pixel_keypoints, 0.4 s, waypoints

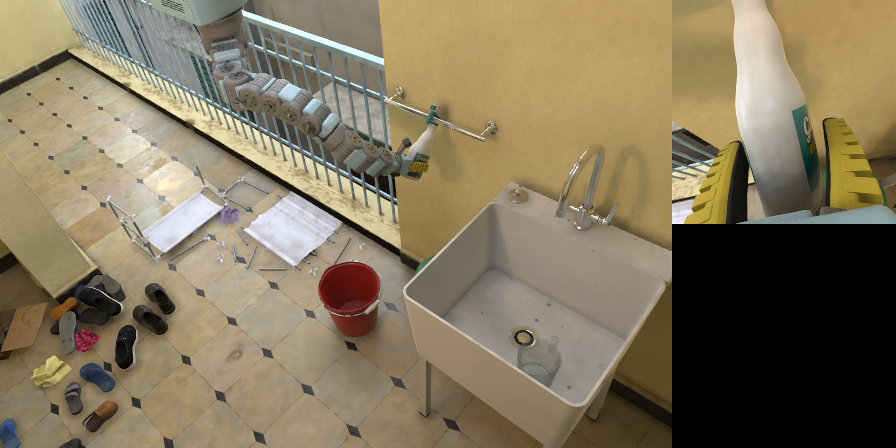R 286 -221 1915, 66 -9 75, 70 44 -57, 75. Base. Camera 2145, -15 -69 -71

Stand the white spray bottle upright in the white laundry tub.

R559407500572403494584411506 B500500500
